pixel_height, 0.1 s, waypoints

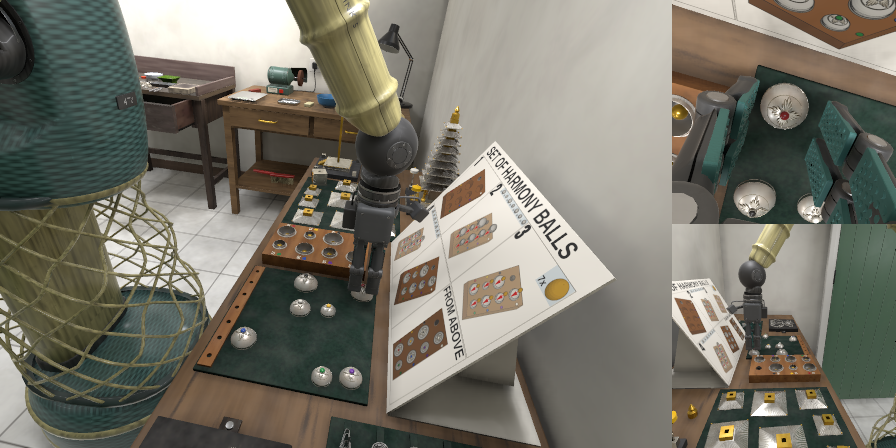R 83 371 457, 1 100 0, -16 0 -99, 47. Camera 429, 4 52 85, 100 -8 0

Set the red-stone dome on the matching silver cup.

R363279041500499500500
